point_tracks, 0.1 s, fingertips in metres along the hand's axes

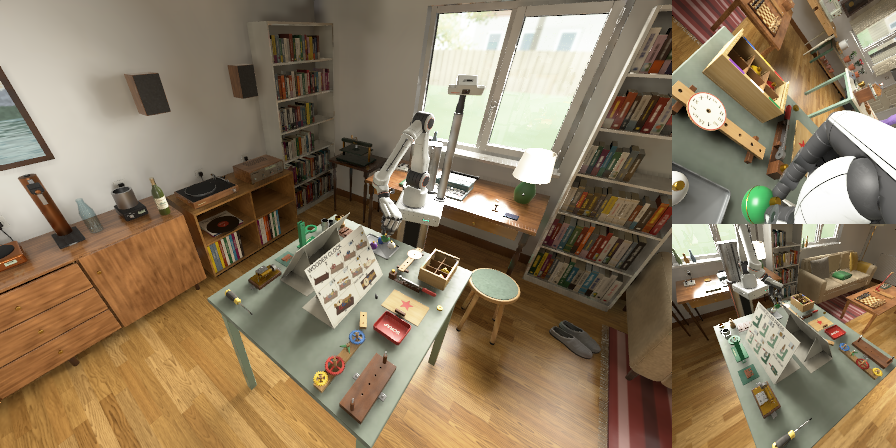R 275 51 1538, -26 90 36, 61 44 -67, 0, tips 21 51 177, 23 80 179, 9 63 97, -14 58 86, -30 57 78. Base. Camera 1064, -1 -83 -56
0: (392.3, 212.4, 1.495)
1: (383.8, 231.5, 1.545)
2: (386.5, 233.2, 1.531)
3 thumb: (0.021, 0.051, 0.177)
4 index: (0.023, 0.080, 0.179)
5 middle: (0.009, 0.063, 0.097)
6 ring: (-0.014, 0.058, 0.086)
7 little: (-0.030, 0.057, 0.078)
base: (0.000, 0.000, 0.000)

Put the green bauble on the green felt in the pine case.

0: (401.3, 215.8, 1.464)
1: (392.4, 235.1, 1.515)
2: (394.8, 236.9, 1.500)
3 thumb: (0.022, 0.054, 0.176)
4 index: (0.024, 0.076, 0.177)
5 middle: (0.009, 0.062, 0.097)
